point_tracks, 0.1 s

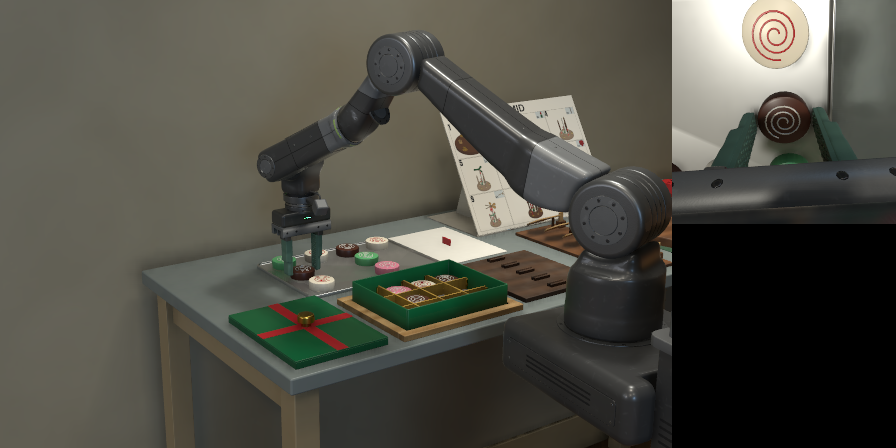R -68 84 2003, 1 96 29, -84 16 -51, 53. Base. Camera 685, -1 -96 -29
0: (300.1, 207.3, 1.969)
1: (316.9, 261.5, 2.022)
2: (285.6, 268.2, 1.985)
base: (0.000, 0.000, 0.000)

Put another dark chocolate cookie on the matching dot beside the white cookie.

0: (299.8, 207.4, 1.969)
1: (316.3, 261.6, 2.022)
2: (285.7, 268.2, 1.985)
